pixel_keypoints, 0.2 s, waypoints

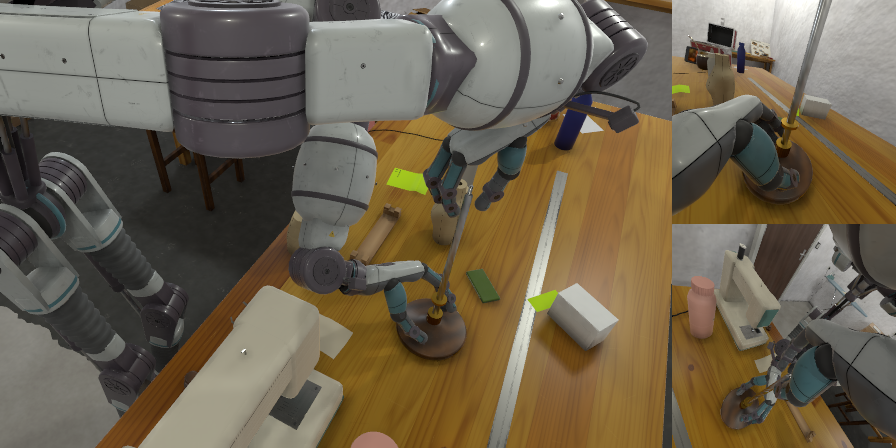R 193 -33 727, -3 71 71, -99 7 -11, 25, tips 21 35 153, 30 81 155, 6 81 155. L 183 180 943, 58 79 20, -67 61 -42, 64, tips 23 -16 153, 30 -100 155, 5 -101 154. Base. Camera 1602, 3 -71 -70

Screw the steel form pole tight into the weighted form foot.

R652362499643464499620466500t500505501i500494500m500494500 L560571506581668506608619509t492502500i500500500m498501500 B500500500
